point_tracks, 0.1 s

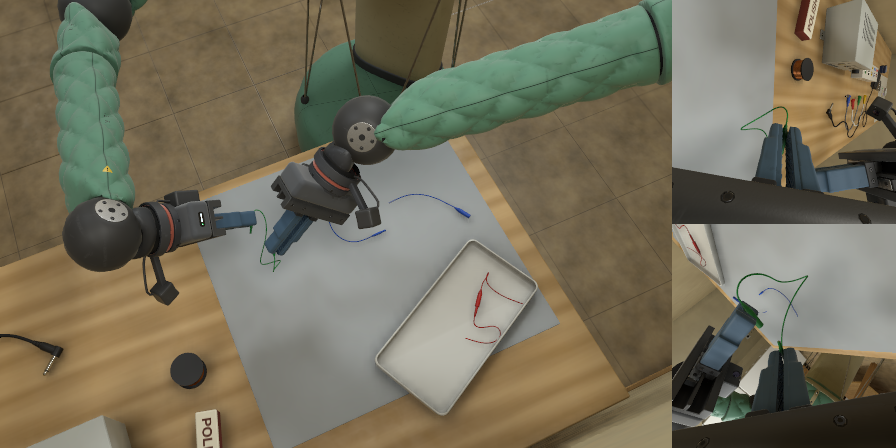R -130 -6 867, 70 -9 70, -69 16 71, 3. L -82 28 860, -59 71 38, -70 -20 -69, 6. Camera 914, -1 -43 -90
0: (168.5, 226.6, 0.783)
1: (248.5, 217.2, 0.859)
2: (239.3, 219.9, 0.875)
10: (325.9, 180.3, 0.814)
11: (269.9, 241.4, 0.851)
12: (283.8, 244.6, 0.869)

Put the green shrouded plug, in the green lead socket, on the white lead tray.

0: (171.2, 221.9, 0.789)
1: (250.0, 203.5, 0.862)
2: (243.3, 209.0, 0.877)
10: (333.8, 180.0, 0.813)
11: (271.1, 237.9, 0.841)
12: (280.7, 241.2, 0.857)
